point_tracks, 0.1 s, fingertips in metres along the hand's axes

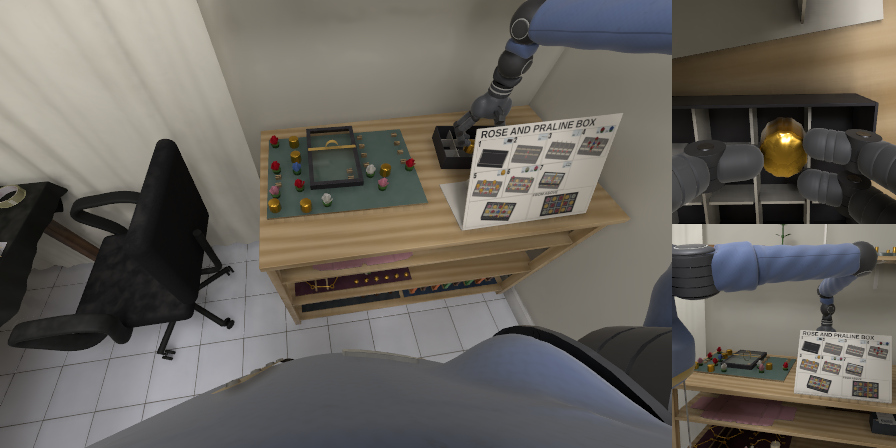R 467 -279 921, 0 55 84, -100 -7 5, 24, tips 0 -25 159, 15 22 161, -15 21 160. Base. Head -6 57. Camera 718, -1 -55 -84
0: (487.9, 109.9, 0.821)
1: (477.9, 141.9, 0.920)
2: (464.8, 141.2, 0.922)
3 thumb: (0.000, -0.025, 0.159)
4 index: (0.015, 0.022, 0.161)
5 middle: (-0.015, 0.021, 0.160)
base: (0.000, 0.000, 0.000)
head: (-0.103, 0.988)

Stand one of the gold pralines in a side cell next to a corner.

0: (488.4, 110.8, 0.823)
1: (476.3, 142.3, 0.922)
2: (467.6, 141.9, 0.924)
3 thumb: (0.000, -0.020, 0.157)
4 index: (0.015, 0.018, 0.159)
5 middle: (-0.015, 0.018, 0.159)
head: (-0.101, 0.988)
